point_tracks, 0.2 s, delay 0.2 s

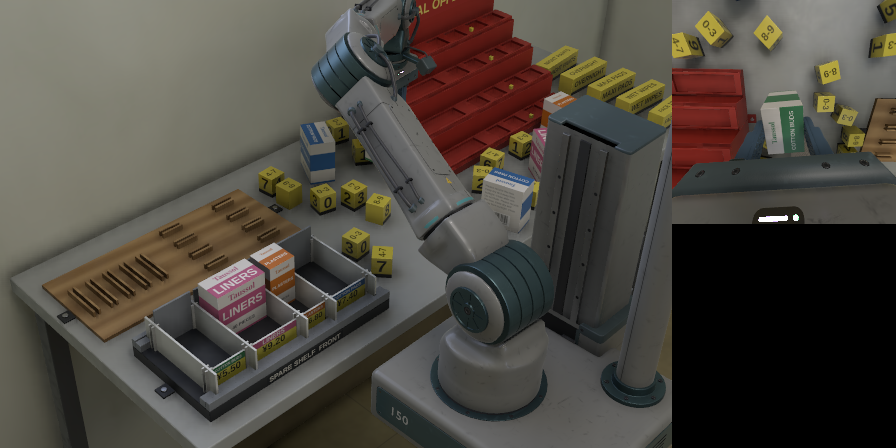R 98 -194 1938, 1 81 58, -65 44 -62, 49. Base. Camera 1115, 0 -81 -58
0: (389.2, 61.0, 1.868)
1: (398.9, 112.2, 1.959)
2: (376.1, 126.4, 1.917)
base: (0.000, 0.000, 0.000)

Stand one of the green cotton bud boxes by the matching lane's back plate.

0: (365.8, 58.6, 1.791)
1: (373.4, 111.0, 1.884)
2: (356.2, 127.3, 1.837)
